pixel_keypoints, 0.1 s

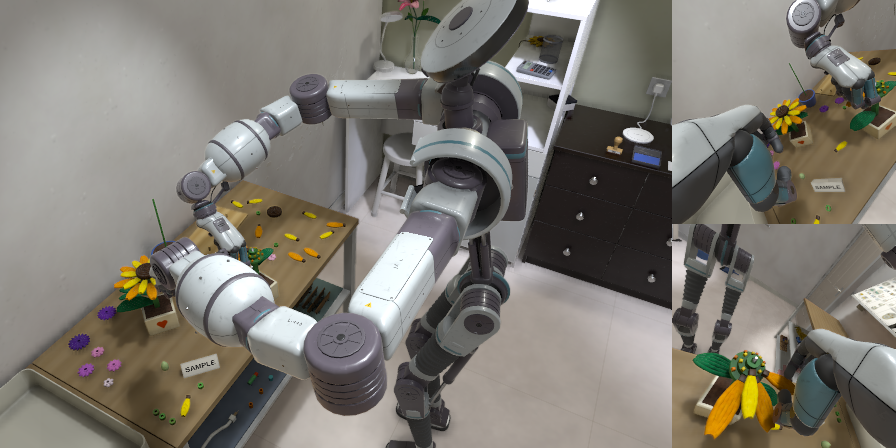R -293 121 1534, -1 80 60, 70 43 -57, 10, tips 24 36 133, 26 78 135, 9 54 88. L -377 185 1287, 0 77 64, 68 47 -57, 14, tips 24 -34 133, 26 -82 135, 9 -54 93. Base. Camera 1271, 0 -77 -64

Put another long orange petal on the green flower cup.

R393512499395559498400564501t500501500i500499500m500500500 L333560500t500500500i500500500m500500500 B500500500
